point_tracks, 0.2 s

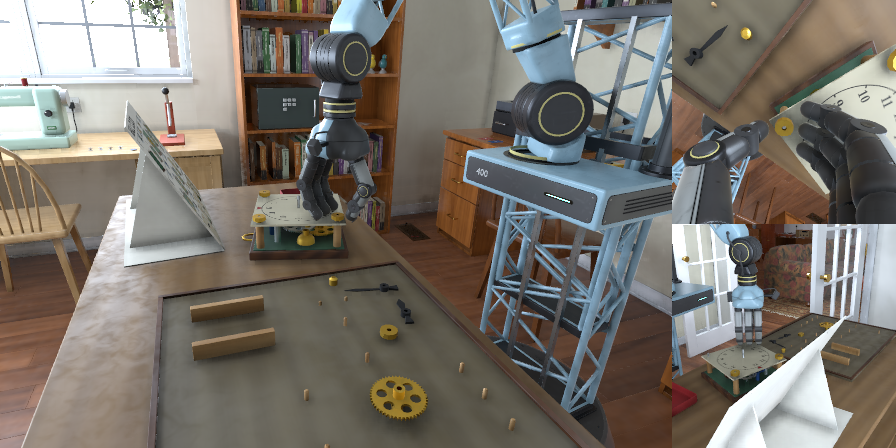R 4 -33 853, -1 93 38, -86 -21 47, 37, tips 0 -31 176, 30 28 178, 0 29 178, -30 29 178. Base. Camera 396, 2 -93 -38
0: (337.9, 146.5, 0.808)
1: (349.4, 209.1, 0.839)
2: (324.9, 203.7, 0.866)
3: (0.000, -0.031, 0.176)
4: (0.030, 0.028, 0.178)
5: (0.000, 0.029, 0.178)
6: (-0.030, 0.029, 0.178)
base: (0.000, 0.000, 0.000)

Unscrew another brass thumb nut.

0: (337.6, 146.1, 0.808)
1: (344.6, 210.2, 0.831)
2: (328.8, 202.0, 0.875)
6: (-0.030, 0.028, 0.177)
